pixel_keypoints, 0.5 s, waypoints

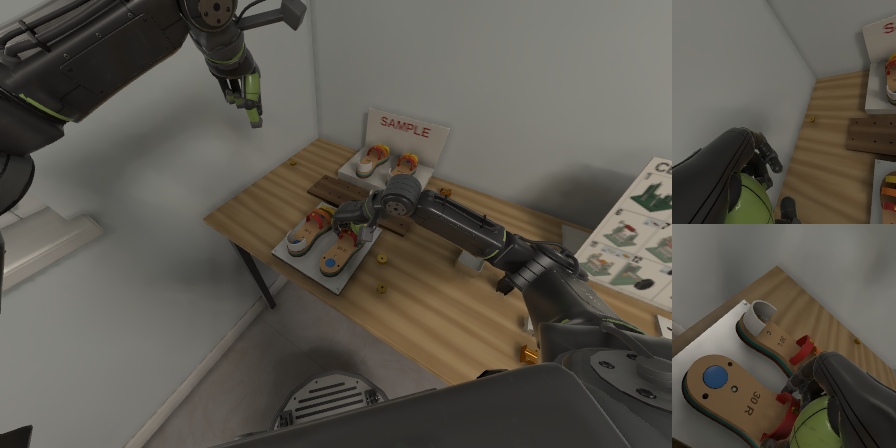R 31 37 608, 1 65 76, -83 -42 36, 31, tips 15 13 124, 15 73 125, 6 45 62, -10 43 56, -22 42 51. L -154 -205 451, 0 66 75, 19 74 -65, 16, tips 17 -25 106, 17 -69 107, 6 -44 74, -10 -40 66, -21 -39 59. Base. Head -11 49. Camera 535, 0 -66 -75

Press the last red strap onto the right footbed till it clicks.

R513470496516522500505514492t502531493i504471492m500500500r500499500l501500500 L405236505423354499423340508t499500500i500500500m500500500r500500500l500500500 B500500500
